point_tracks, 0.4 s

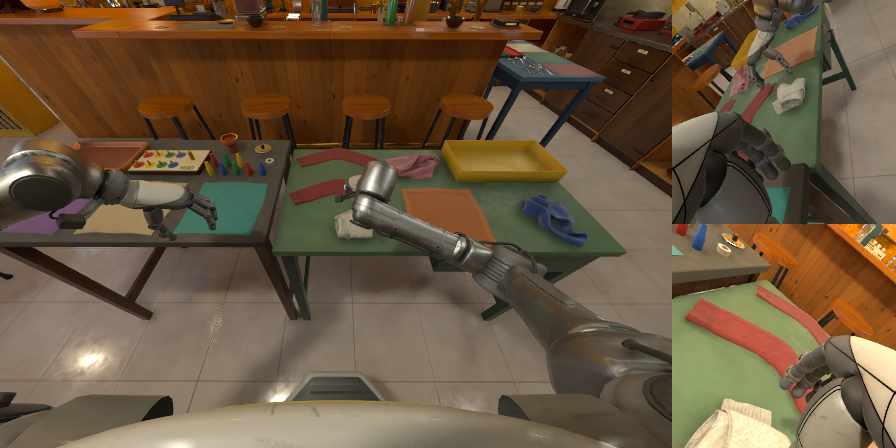R 55 -56 716, -1 59 81, -17 -80 58, 85, tips 10 0 134, 25 101 135, 7 102 136, -11 102 132. L -342 14 530, 0 64 77, -87 38 -32, 69, tips 12 -8 134, 25 -94 135, 7 -93 135, -11 -94 131. Base. Head 0 50. Camera 1416, 0 -64 -77
0: (355.3, 177.3, 0.619)
1: (355.9, 218.5, 0.685)
2: (348.8, 193.8, 0.746)
3: (0.010, 0.000, 0.134)
4: (0.025, 0.101, 0.135)
5: (0.007, 0.102, 0.136)
6: (-0.011, 0.102, 0.132)
10: (160.1, 190.9, 0.437)
11: (169.6, 236.5, 0.515)
12: (210.2, 221.8, 0.544)
13: (0.012, -0.008, 0.134)
14: (0.025, -0.094, 0.135)
15: (0.007, -0.093, 0.135)
16: (-0.011, -0.094, 0.131)
base: (0.000, 0.000, 0.000)
head: (-0.002, 0.871)

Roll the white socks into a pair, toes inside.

0: (358.5, 186.9, 0.599)
1: (357.8, 227.7, 0.672)
2: (351.0, 198.5, 0.730)
3: (0.010, -0.003, 0.134)
4: (0.025, 0.105, 0.135)
5: (0.007, 0.106, 0.136)
6: (-0.011, 0.105, 0.132)
10: (160.1, 190.9, 0.437)
11: (169.5, 236.5, 0.515)
12: (210.2, 221.8, 0.544)
13: (0.011, -0.008, 0.134)
16: (-0.011, -0.095, 0.131)
